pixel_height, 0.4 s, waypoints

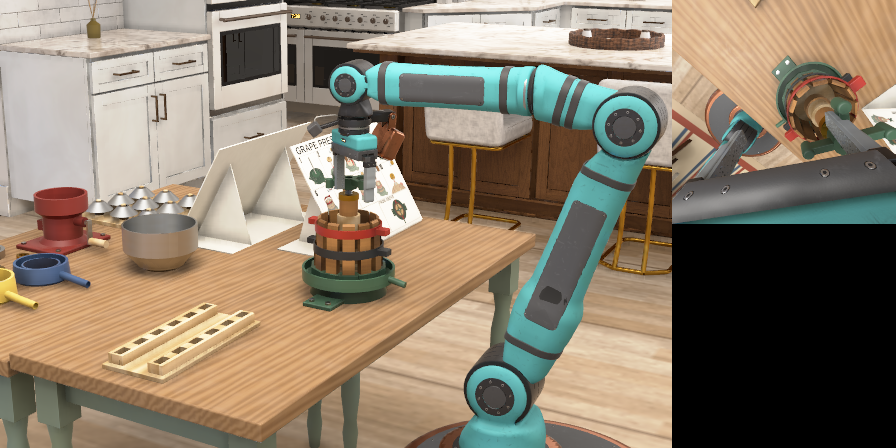R 38 547 2144, 0 100 1, -49 0 87, 110. Camera 798, 0 28 96, 100 0 0

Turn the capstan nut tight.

R357183249499500500501
